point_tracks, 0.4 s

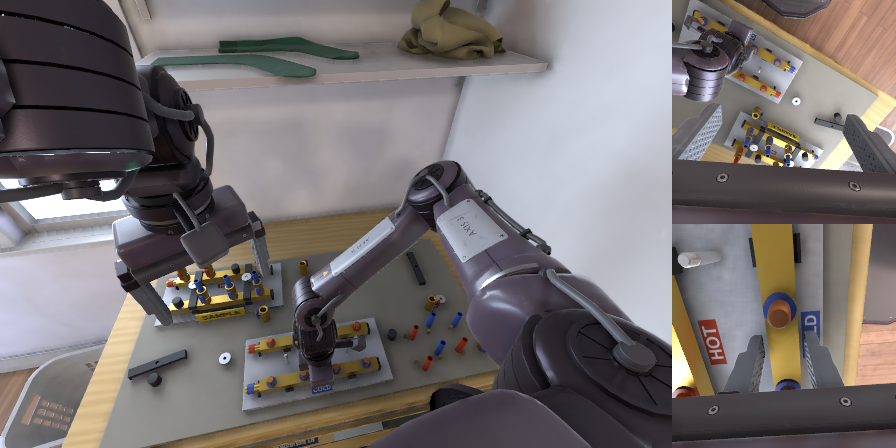R -37 362 670, 0 74 67, 19 66 -73, 35. L -147 78 341, 0 75 67, -82 38 -43, 110. Base. Camera 764, 0 -74 -67
0: (317.5, 351.2, 0.590)
1: (317.9, 360.7, 0.690)
2: (321.3, 384.8, 0.650)
10: (179.2, 211.3, 0.261)
11: (158.0, 314.0, 0.313)
12: (264.6, 263.3, 0.369)
base: (0.000, 0.000, 0.000)

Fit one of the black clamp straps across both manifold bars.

0: (317.4, 350.3, 0.585)
1: (317.9, 359.9, 0.686)
2: (321.3, 384.1, 0.646)
10: (179.1, 211.1, 0.261)
11: (158.0, 313.7, 0.314)
12: (264.5, 263.0, 0.369)
